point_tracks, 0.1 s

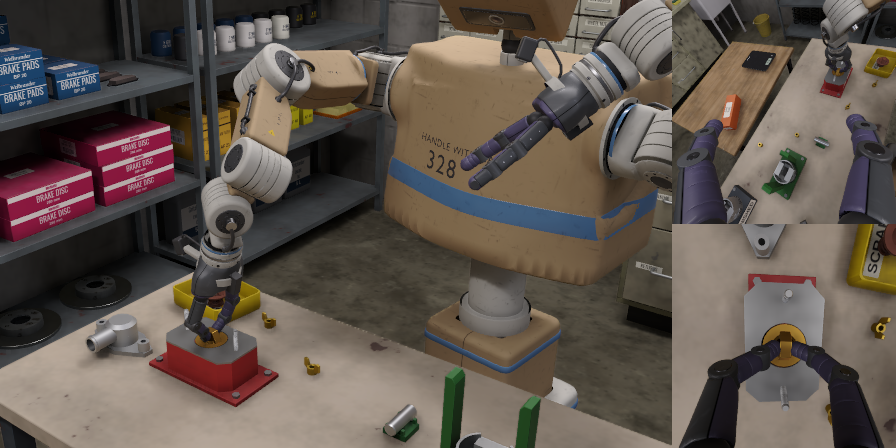R -195 164 1252, -19 80 57, 60 -37 71, 7, tips 0 -10 146, 0 13 146. L 160 -62 923, -78 59 20, 9 -20 97, 126, tips 0 75 146, 0 -74 147. Base. Camera 1526, 1 -92 -40
0: (217.5, 269.8, 1.183)
1: (203.4, 332.9, 1.243)
2: (215.8, 324.9, 1.262)
3: (0.000, -0.010, 0.146)
4: (0.000, 0.013, 0.146)
10: (562.9, 103.9, 0.899)
11: (470.3, 160.5, 0.994)
12: (479.8, 178.1, 0.851)
13: (0.000, 0.075, 0.146)
14: (0.000, -0.074, 0.147)
base: (0.000, 0.000, 0.000)

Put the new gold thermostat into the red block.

0: (217.5, 269.7, 1.183)
1: (202.5, 333.4, 1.241)
2: (216.8, 324.1, 1.263)
3: (0.000, -0.014, 0.146)
4: (0.000, 0.016, 0.146)
10: (562.9, 103.8, 0.899)
11: (470.3, 160.5, 0.994)
12: (479.9, 178.0, 0.851)
